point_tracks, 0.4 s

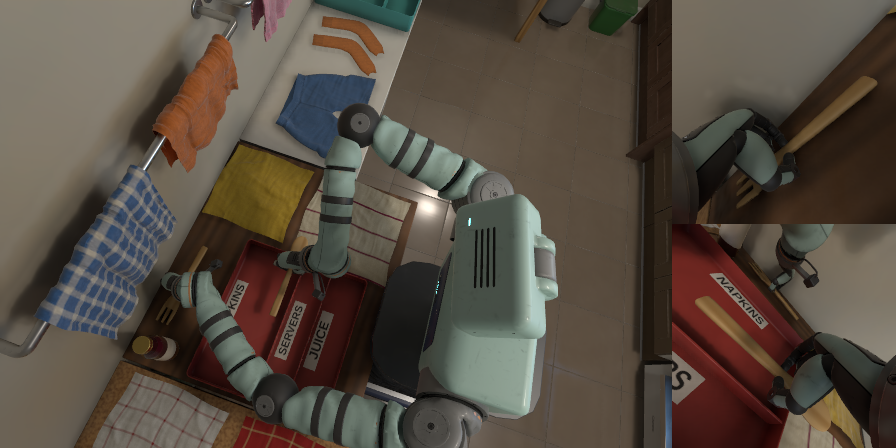R -120 120 980, -8 37 92, -95 -32 4, 5, tips 15 26 91, 15 49 91, 5 38 54. L -408 167 996, -9 37 92, 95 32 -4, 4, tips 14 -26 90, 16 -49 92, 5 -37 54. Base. Camera 1024, 8 -37 -92
0: (287.4, 255.4, 0.869)
1: (293.4, 270.3, 0.979)
2: (284.6, 267.3, 0.981)
3: (0.015, 0.026, 0.091)
4: (0.015, 0.049, 0.091)
5: (0.005, 0.038, 0.054)
10: (166.5, 274.8, 0.885)
11: (185.7, 287.3, 0.995)
12: (177.2, 284.3, 0.996)
13: (0.014, -0.026, 0.090)
14: (0.016, -0.049, 0.092)
15: (0.005, -0.037, 0.054)
base: (0.000, 0.000, 0.000)

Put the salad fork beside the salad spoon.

0: (287.5, 255.4, 0.869)
1: (292.8, 270.1, 0.979)
2: (285.4, 267.5, 0.980)
3: (0.015, 0.030, 0.088)
4: (0.016, 0.045, 0.090)
10: (164.2, 273.3, 0.869)
11: (183.2, 285.8, 0.979)
12: (176.1, 283.4, 0.980)
13: (0.014, -0.029, 0.089)
14: (0.016, -0.045, 0.090)
